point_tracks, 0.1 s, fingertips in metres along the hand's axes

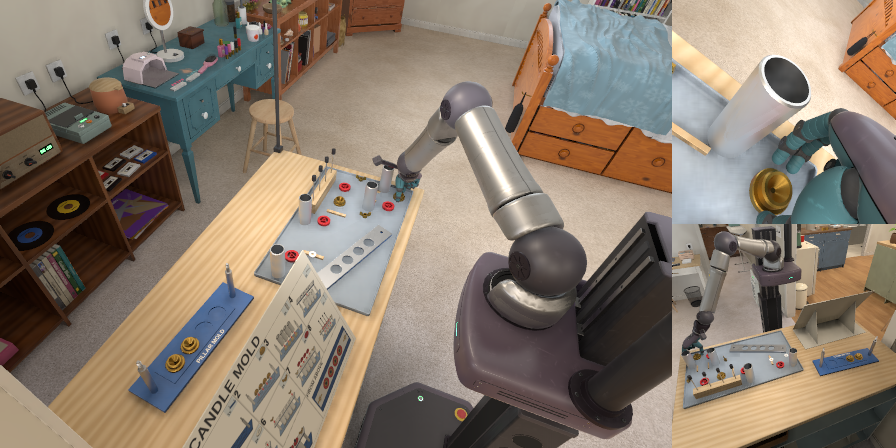R 224 -107 1380, -7 71 70, 31 -65 70, 42, tips 15 18 125, 24 75 126, 6 75 125, -10 40 66, -21 39 60. Base. Camera 891, 8 -71 -70
0: (405.7, 164.3, 1.296)
1: (397.0, 197.6, 1.358)
2: (400.6, 187.2, 1.401)
3 thumb: (0.015, 0.018, 0.125)
4 index: (0.024, 0.075, 0.126)
5 middle: (0.006, 0.075, 0.125)
6 ring: (-0.010, 0.040, 0.066)
7 little: (-0.021, 0.039, 0.060)
base: (0.000, 0.000, 0.000)

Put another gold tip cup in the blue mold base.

0: (405.6, 164.4, 1.297)
1: (397.0, 197.7, 1.359)
2: (400.6, 187.3, 1.402)
